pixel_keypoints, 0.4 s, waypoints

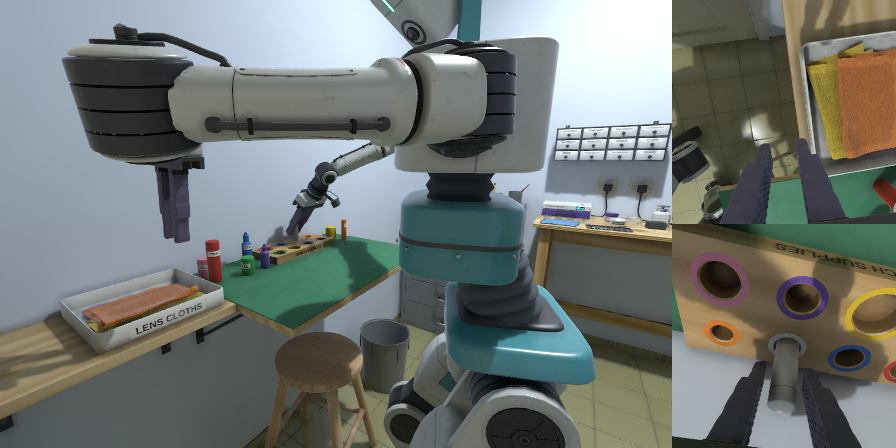R -157 21 1189, -48 74 47, -53 18 -83, 39. L -285 16 568, -5 97 25, -80 -19 57, 25. Base. Camera 336, -1 -98 -21

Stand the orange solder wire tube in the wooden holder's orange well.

R481450473471487476461490475
